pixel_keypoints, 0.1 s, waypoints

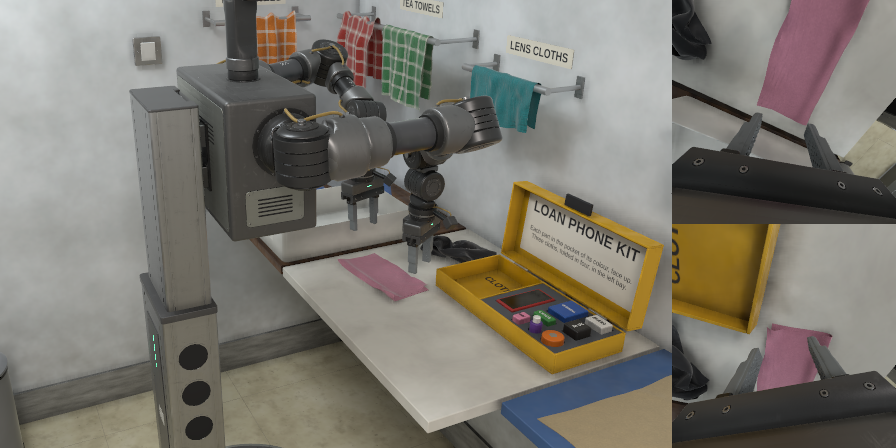R 206 94 1790, 0 92 40, -54 33 -77, 64. L 73 -5 1929, 4 93 37, -76 26 -59, 60. Base. Camera 1648, 1 -92 -39

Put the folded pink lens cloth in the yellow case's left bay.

R583488500587544501574564499 L526423504518495503538482505 B500500499
